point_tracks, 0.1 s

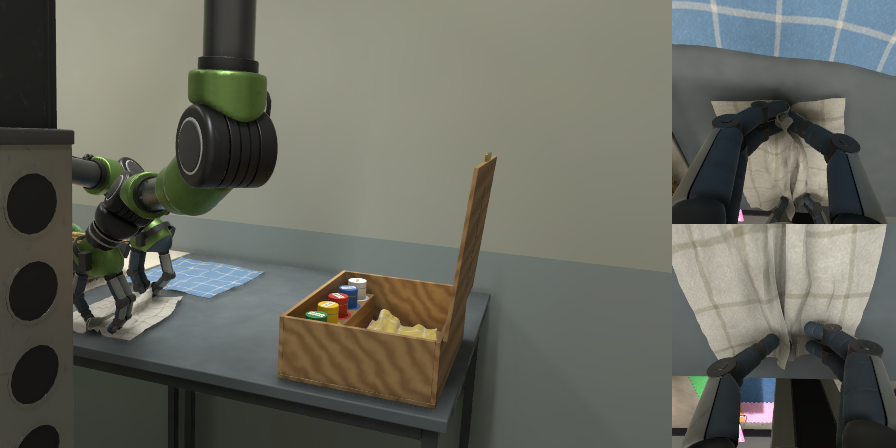R -420 172 1081, -5 98 18, 98 8 -19, 28, tips 0 -14 146, 12 30 146, -12 32 147. L -385 139 1268, -6 98 18, 94 12 -33, 0, tips 0 7 141, 12 -6 144, -12 -5 145. Base. Camera 1200, 5 -98 -18
0: (96.6, 253.9, 1.060)
1: (86.1, 318.2, 1.086)
2: (110.4, 321.3, 1.077)
3: (0.000, -0.014, 0.146)
4: (0.012, 0.030, 0.146)
5: (-0.012, 0.032, 0.147)
10: (150.3, 233.1, 1.247)
11: (153.9, 290.3, 1.265)
12: (145.8, 288.9, 1.271)
13: (0.000, 0.007, 0.141)
14: (0.012, -0.006, 0.144)
15: (-0.012, -0.005, 0.145)
base: (0.000, 0.000, 0.000)

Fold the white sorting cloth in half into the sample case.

0: (97.5, 256.9, 1.059)
1: (91.9, 321.9, 1.084)
2: (107.2, 323.7, 1.078)
3: (0.000, -0.005, 0.146)
4: (0.012, 0.030, 0.147)
5: (-0.012, 0.030, 0.147)
10: (150.4, 233.2, 1.247)
11: (154.0, 290.4, 1.265)
12: (145.9, 289.0, 1.272)
13: (0.000, -0.007, 0.134)
14: (0.012, 0.006, 0.138)
15: (-0.012, 0.011, 0.137)
